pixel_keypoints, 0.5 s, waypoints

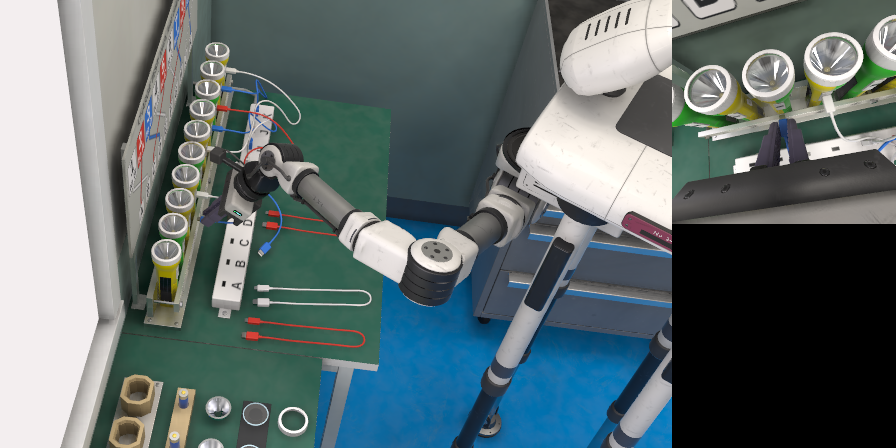R -250 -15 1812, -67 45 59, 8 -75 66, 11. Base. Camera 2285, 12 -65 -75

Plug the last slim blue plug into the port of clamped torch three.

R403443500366492502368481498 B500500500
